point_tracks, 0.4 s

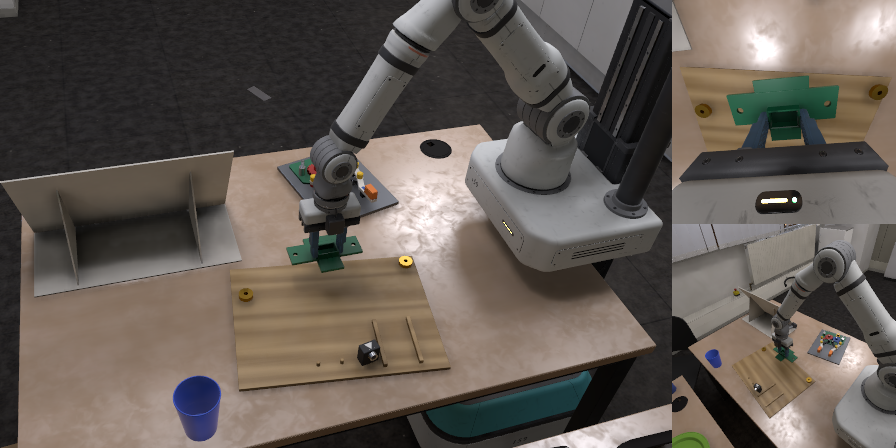R -18 49 1392, -6 74 67, 95 -16 26, 42. Base. Camera 1076, 6 -74 -67
0: (329.4, 202.0, 1.312)
1: (311.1, 249.8, 1.384)
2: (340.5, 244.7, 1.401)
base: (0.000, 0.000, 0.000)

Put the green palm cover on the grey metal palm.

0: (329.8, 163.0, 1.401)
1: (315.0, 209.8, 1.473)
2: (337.8, 204.8, 1.490)
